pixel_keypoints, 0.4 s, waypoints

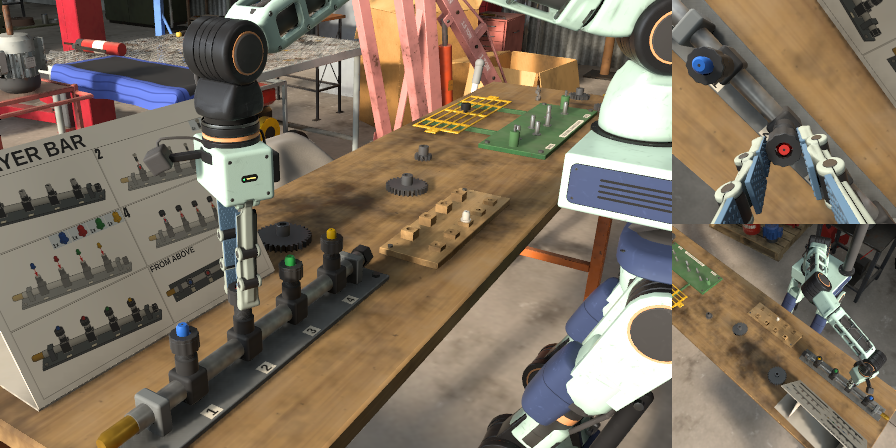R -116 73 830, 0 91 41, -49 -36 80, 30. Base. Camera 528, 1 -91 -41

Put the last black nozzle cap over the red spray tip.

R399461505408602519402592490
